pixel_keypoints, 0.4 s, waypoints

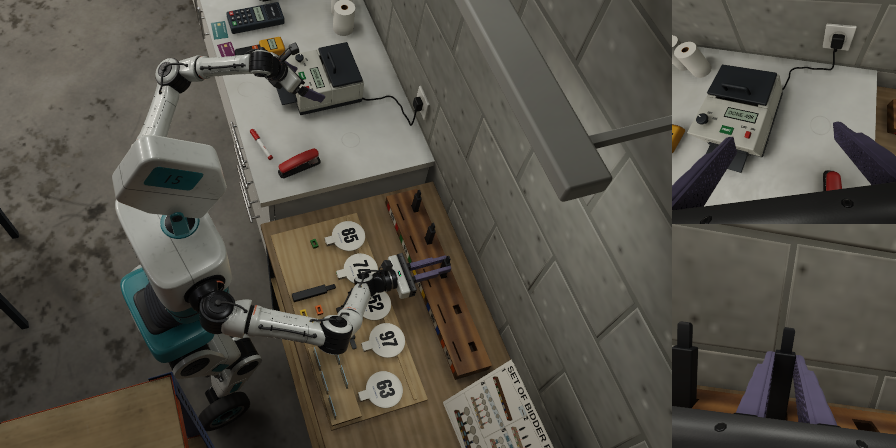R 335 124 2157, 95 -24 17, 30 84 -45, 25. L -91 -433 2165, 45 4 89, 63 70 -35, 128. Base. Camera 2058, 4 -48 -88

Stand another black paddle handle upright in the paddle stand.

R571576504602548506610574503 L450277500 B500500500
